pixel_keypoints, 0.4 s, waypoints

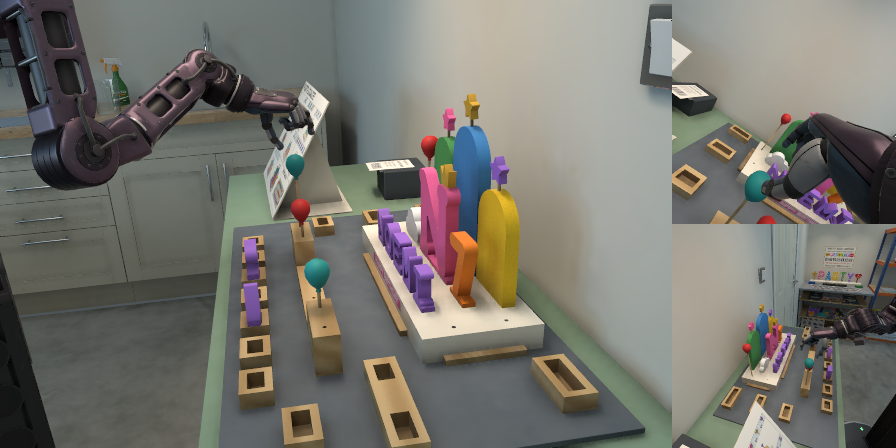R -75 -159 1042, 37 76 53, 91 -42 -2, 33, tips 13 8 105, 12 70 105, 5 37 62, -8 34 56, -18 33 50. Base. Camera 463, -6 -93 -36

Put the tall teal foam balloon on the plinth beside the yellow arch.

R428293505444389504468372505t500500500i500499500m500500500l500500500
